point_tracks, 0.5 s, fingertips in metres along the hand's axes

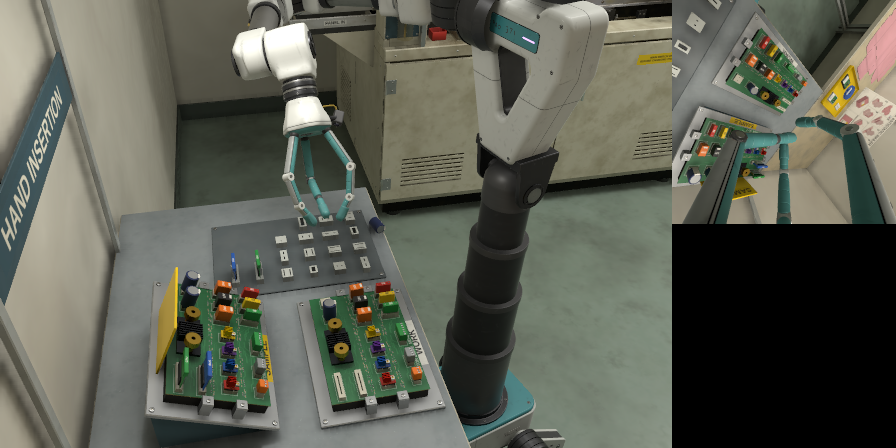R -20 -12 1058, 19 98 1, 26 -4 -97, 33, tips 0 15 190, 23 14 200, -23 13 200. Base. Camera 892, -1 -79 -61
0: (309.9, 146.9, 1.057)
1: (319.6, 216.6, 1.084)
2: (326.9, 215.1, 1.033)
3 thumb: (0.000, 0.015, 0.190)
4 index: (0.023, 0.014, 0.200)
5 middle: (-0.023, 0.013, 0.200)
base: (0.000, 0.000, 0.000)

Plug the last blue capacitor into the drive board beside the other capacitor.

0: (310.2, 148.0, 1.056)
1: (319.9, 217.8, 1.082)
2: (327.3, 216.4, 1.032)
3 thumb: (0.000, 0.016, 0.190)
4 index: (0.022, 0.014, 0.200)
base: (-0.021, -0.010, 0.051)
